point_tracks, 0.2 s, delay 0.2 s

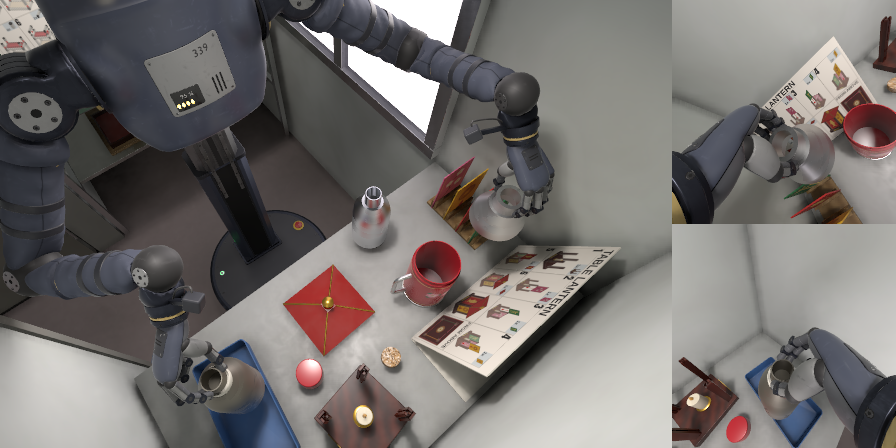R -214 270 686, 51 60 62, -47 80 -38, 32, tips 15 22 124, 23 68 125, 6 70 126, -10 43 56, -22 42 51. L 358 -52 825, 2 44 90, -49 -78 40, 50, tips 15 -15 124, 21 -81 126, 4 -80 126, -13 -74 122, -27 -76 109. Base. Camera 1064, -2 -45 -89
0: (155.9, 352.0, 0.611)
1: (219.3, 365.5, 0.696)
2: (201.8, 393.9, 0.676)
3: (0.015, 0.022, 0.124)
4: (0.023, 0.068, 0.125)
5: (0.006, 0.070, 0.126)
6: (-0.010, 0.043, 0.056)
7: (-0.022, 0.042, 0.051)
10: (531.8, 164.5, 0.718)
11: (496.6, 185.3, 0.839)
12: (518.9, 210.7, 0.811)
13: (0.015, -0.015, 0.124)
14: (0.021, -0.081, 0.126)
15: (0.004, -0.080, 0.126)
16: (-0.013, -0.074, 0.122)
17: (-0.027, -0.076, 0.109)
base: (0.000, 0.000, 0.000)

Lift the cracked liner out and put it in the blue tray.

0: (144.9, 357.4, 0.619)
1: (205.6, 376.2, 0.699)
2: (192.1, 395.7, 0.686)
3: (0.017, 0.044, 0.118)
4: (0.023, 0.058, 0.122)
5: (0.005, 0.057, 0.121)
6: (-0.011, 0.042, 0.056)
10: (532.0, 164.3, 0.718)
11: (499.1, 187.8, 0.837)
12: (516.6, 207.7, 0.815)
13: (0.017, -0.040, 0.119)
14: (0.021, -0.066, 0.123)
15: (0.004, -0.072, 0.124)
